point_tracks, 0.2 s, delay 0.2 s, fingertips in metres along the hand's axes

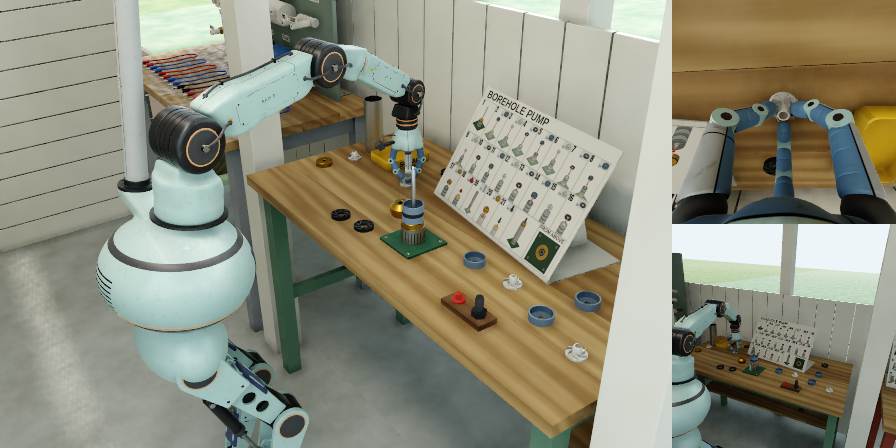R 204 -138 1978, 6 87 49, 3 -49 87, 21, tips 0 -19 146, 15 9 146, -16 9 146. Base. Camera 880, -6 -87 -49
0: (406.1, 135.6, 1.919)
1: (406.8, 177.8, 1.960)
2: (406.0, 171.7, 1.995)
3 thumb: (0.000, -0.019, 0.146)
4 index: (0.015, 0.009, 0.146)
5 middle: (-0.016, 0.009, 0.146)
base: (0.000, 0.000, 0.000)

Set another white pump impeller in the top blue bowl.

0: (406.1, 135.6, 1.919)
1: (406.7, 176.9, 1.965)
2: (406.1, 172.6, 1.990)
3 thumb: (0.000, -0.012, 0.147)
4 index: (0.010, 0.005, 0.147)
5 middle: (-0.013, 0.007, 0.147)
